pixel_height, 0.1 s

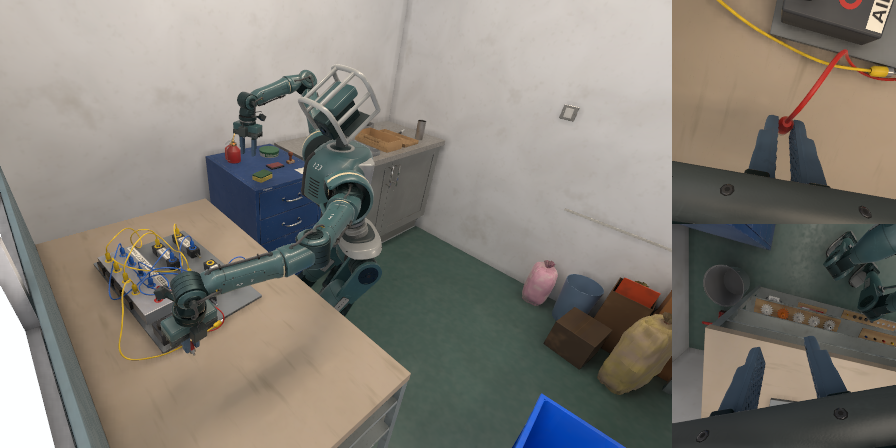R -324 554 1432, -3 100 -1, 94 2 -34, 40. L -290 724 578, -15 98 14, 66 0 75, 13. Base. Camera 817, 4 52 85, 100 -8 0

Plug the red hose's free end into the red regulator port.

R247151263 L179331105527506529487 B500500500
